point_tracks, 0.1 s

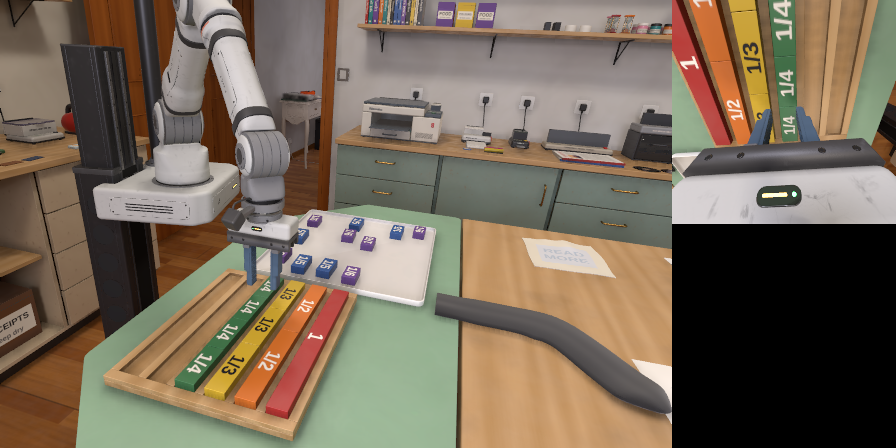R -128 98 725, -6 93 37, -96 -16 22, 34. Base. Camera 1295, 6 -93 -37
0: (262.1, 215.2, 0.681)
1: (276.5, 281.3, 0.719)
2: (248.4, 275.7, 0.731)
base: (0.000, 0.000, 0.000)

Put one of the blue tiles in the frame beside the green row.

0: (275.1, 205.7, 0.727)
1: (288.3, 268.0, 0.767)
2: (261.8, 263.0, 0.779)
